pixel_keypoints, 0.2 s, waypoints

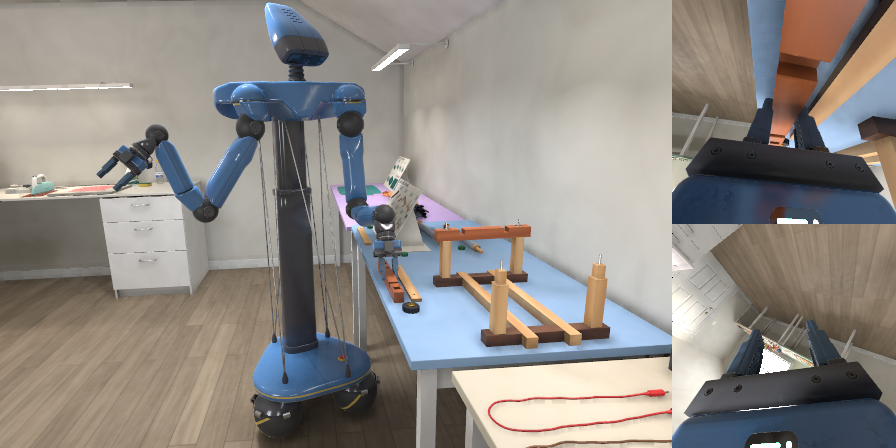R -764 -146 1445, -62 74 -25, 77 64 -1, 60. L 186 181 1483, 6 96 -27, 100 -5 5, 32. Base. Camera 1371, -3 -97 -23

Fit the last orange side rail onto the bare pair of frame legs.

R300397500 L549526500555576499549576500 B500500500
